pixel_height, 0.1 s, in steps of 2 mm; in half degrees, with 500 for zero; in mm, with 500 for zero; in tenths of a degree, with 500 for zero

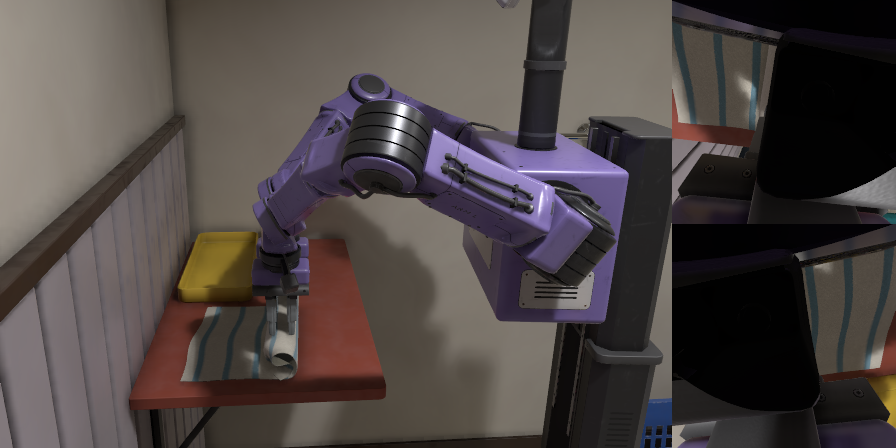R -97 509 1060, 0 100 -8, -100 -1 -6, 22. L -92 510 968, -1 100 9, 100 0 6, 22. Base. Camera 1356, 0 31 95, 100 -1 0

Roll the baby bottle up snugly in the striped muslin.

R270302423500500500500 L267325423500500500499
